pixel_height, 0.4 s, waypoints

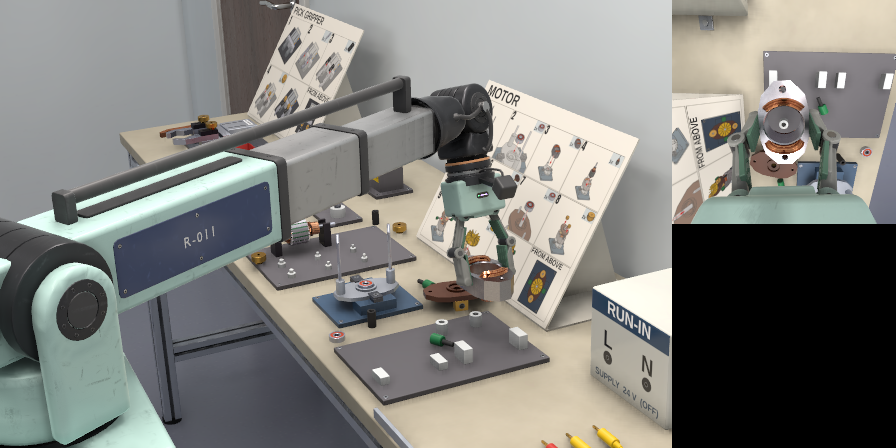R 173 634 1442, 12 96 -27, -90 -1 -43, 58. Base. Camera 729, -2 36 93, 100 6 0

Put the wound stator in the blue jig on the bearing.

R448247119500442499490 B500500500
